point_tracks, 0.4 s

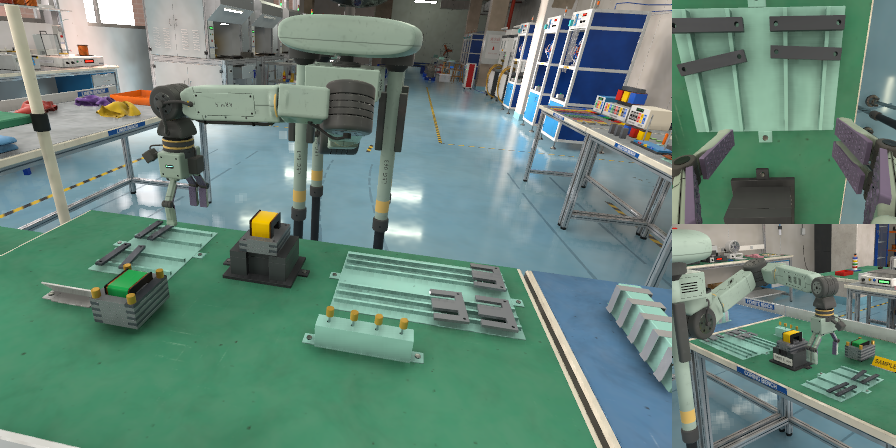R -344 -27 915, -5 91 42, 20 -40 89, 104. Base. Camera 466, 6 -91 -42
0: (179.7, 160.4, 0.864)
1: (170.1, 221.9, 0.859)
2: (199.1, 201.7, 0.970)
base: (0.000, 0.000, 0.000)

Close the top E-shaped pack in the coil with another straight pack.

0: (155.9, 165.2, 0.912)
1: (145.8, 223.4, 0.907)
2: (177.1, 204.1, 1.017)
